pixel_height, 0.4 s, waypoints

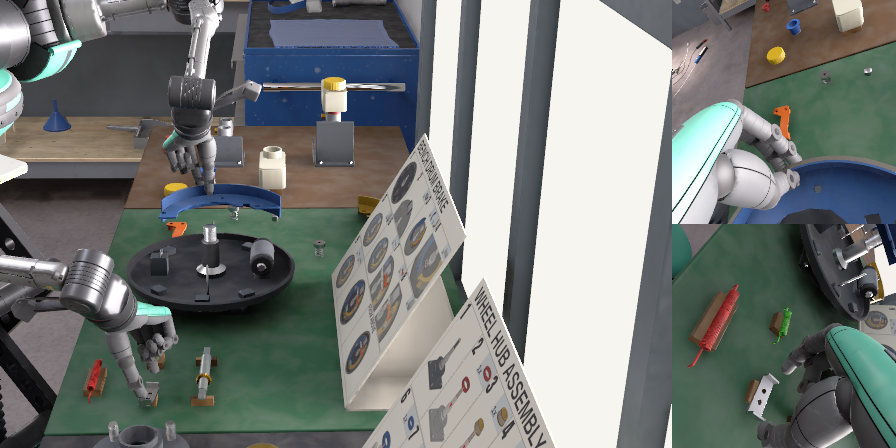R -247 759 1237, 26 96 -4, 9 2 100, 34, tips 15 13 124, 15 81 125, 6 44 74, -10 40 66, -22 39 60. L -210 644 1676, 17 99 2, 38 -4 -92, 0, tips 15 -40 124, 24 -53 125, 6 -54 125, -10 -42 56, -22 -42 51. Base. Camera 800, 1 39 92, 100 -2 0

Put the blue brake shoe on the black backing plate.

R146376042500500500501t500499500i500500500m500500500r500500500l500500500 L200200131499518500500t509453469i493525486m498522486r500500500l501500500 B500500500
